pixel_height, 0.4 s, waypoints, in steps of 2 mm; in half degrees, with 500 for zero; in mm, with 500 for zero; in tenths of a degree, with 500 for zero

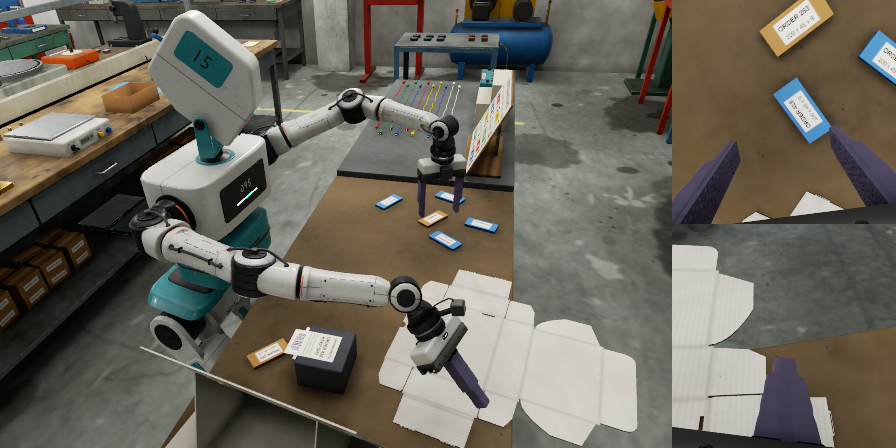R 239 821 617, 54 74 -39, -59 0 -81, 0. L 267 772 1253, 0 100 0, 98 0 18, 96. Base. Camera 1700, -3 54 84, 100 5 0

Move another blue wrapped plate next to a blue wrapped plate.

R479399440 L446221438500445500500 B500500500
